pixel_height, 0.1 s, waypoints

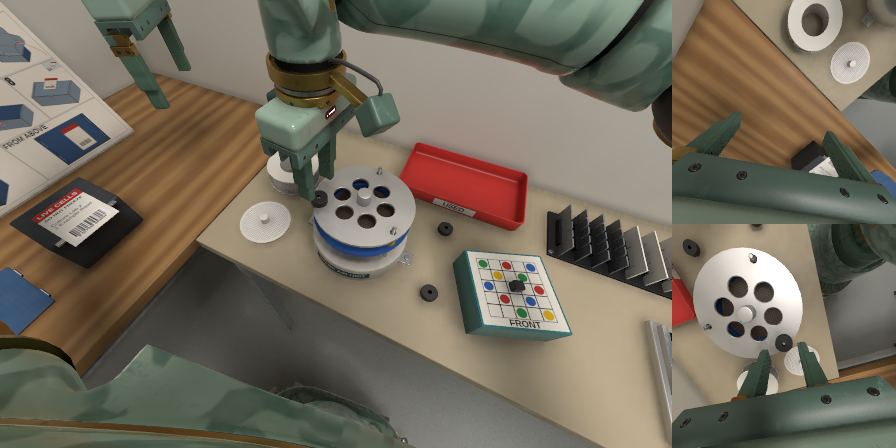R -26 246 240, 0 100 0, -53 0 -85, 37. L -268 201 421, 0 100 0, 6 0 -100, 110. Base. Head 17 56. Camera 407, 0 83 56, 100 0 0

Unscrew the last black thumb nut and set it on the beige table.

R317183154500510501500 L170079206500500500500 B500500500 E496500
